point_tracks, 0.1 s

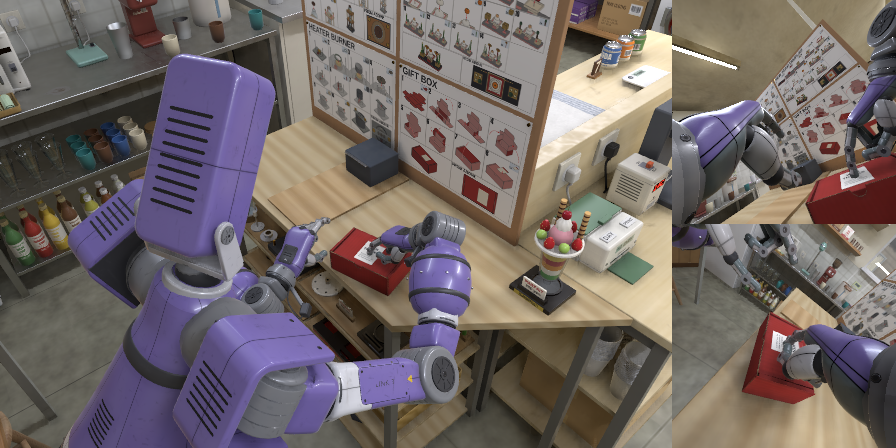R 133 98 1231, -1 69 72, -63 -56 54, 0, tips 32 78 94, 29 111 121, 5 40 64, -10 38 58. L -26 31 1191, 51 -19 84, -10 96 28, 41, tips 15 -8 125, 15 -85 126, 7 -43 74, -10 -40 66. Base. Camera 1800, -6 -75 -66
0: (396.3, 229.6, 1.144)
1: (394.6, 267.4, 1.225)
2: (388.7, 262.2, 1.236)
3: (0.032, 0.078, 0.094)
4: (0.029, 0.111, 0.121)
5: (0.005, 0.040, 0.064)
6: (-0.010, 0.038, 0.058)
10: (292.9, 249.1, 1.090)
11: (322.1, 249.4, 1.200)
12: (324.6, 223.7, 1.183)
13: (0.015, -0.008, 0.125)
14: (0.015, -0.085, 0.126)
15: (0.007, -0.043, 0.074)
16: (-0.010, -0.040, 0.066)
base: (0.000, 0.000, 0.000)

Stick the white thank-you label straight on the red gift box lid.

0: (395.1, 230.2, 1.149)
1: (394.1, 268.3, 1.228)
2: (388.2, 263.2, 1.239)
4: (0.029, 0.110, 0.122)
6: (-0.010, 0.037, 0.059)
10: (293.0, 249.0, 1.091)
11: (322.2, 249.3, 1.201)
12: (324.7, 223.7, 1.184)
16: (-0.010, -0.041, 0.065)
